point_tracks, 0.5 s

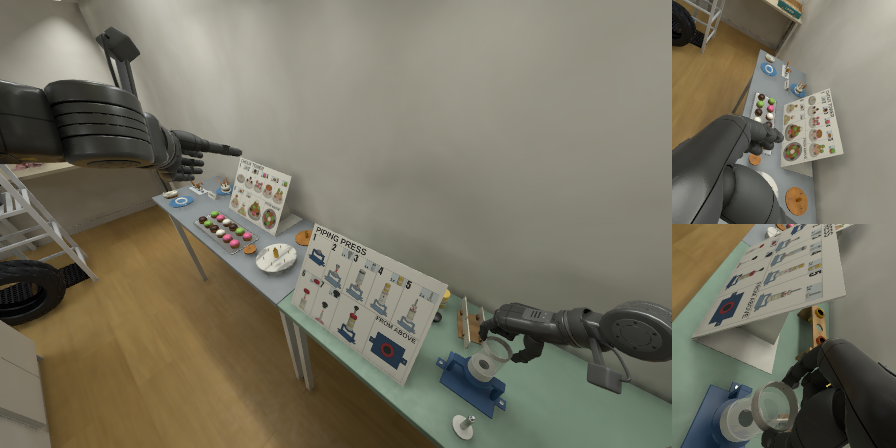R 357 267 489, 0 81 59, -66 -44 61, 28, tips 13 17 124, 15 76 125, 6 44 63, -10 42 57, -22 41 52. L -243 -138 450, 46 -11 88, 89 4 -45, 96, tips 15 12 123, 21 -106 124, 4 -106 125, -13 -107 122, -28 -104 102. Base. Head 6 36. Camera 694, 0 -81 -59
0: (526.1, 314.0, 0.419)
1: (510.9, 354.2, 0.474)
2: (486.6, 337.3, 0.503)
3: (0.013, 0.017, 0.124)
4: (0.015, 0.076, 0.125)
5: (0.006, 0.044, 0.063)
6: (-0.010, 0.042, 0.057)
7: (-0.022, 0.041, 0.052)
10: (141.1, 141.5, 0.344)
11: (233.8, 151.2, 0.424)
12: (196.4, 156.8, 0.476)
13: (0.015, 0.012, 0.123)
14: (0.021, -0.106, 0.124)
15: (0.004, -0.106, 0.125)
16: (-0.013, -0.107, 0.122)
17: (-0.028, -0.104, 0.102)
base: (0.000, 0.000, 0.000)
head: (0.112, 0.624)

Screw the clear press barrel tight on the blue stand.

0: (526.5, 315.9, 0.416)
1: (503.1, 355.4, 0.473)
2: (494.2, 339.6, 0.500)
3: (0.018, 0.039, 0.120)
4: (0.018, 0.053, 0.120)
5: (0.006, 0.045, 0.063)
6: (-0.010, 0.043, 0.056)
7: (-0.021, 0.042, 0.051)
10: (140.8, 141.6, 0.344)
11: (233.6, 151.2, 0.423)
12: (196.3, 156.8, 0.476)
